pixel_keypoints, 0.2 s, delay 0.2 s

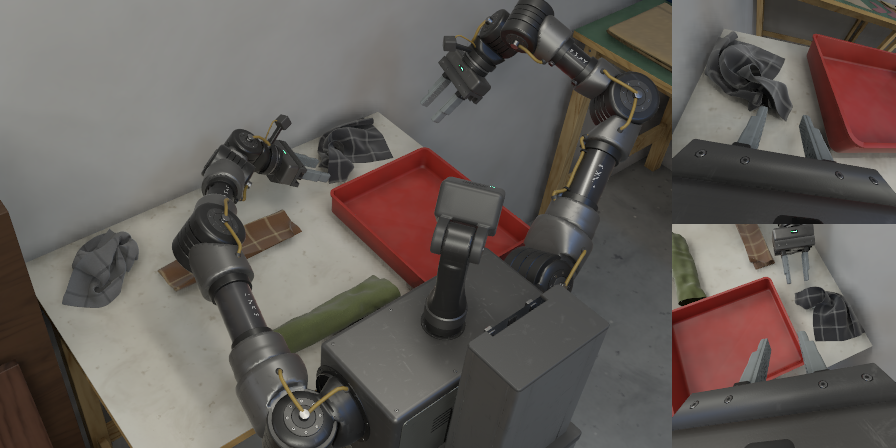R 200 -239 1713, -63 64 44, -39 -75 53, 39. L -40 -119 1815, 75 13 64, 46 60 -65, 46. Base. Camera 1212, 3 -72 -69

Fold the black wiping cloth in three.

R635264500 L440408504489434504477408503 B500500500
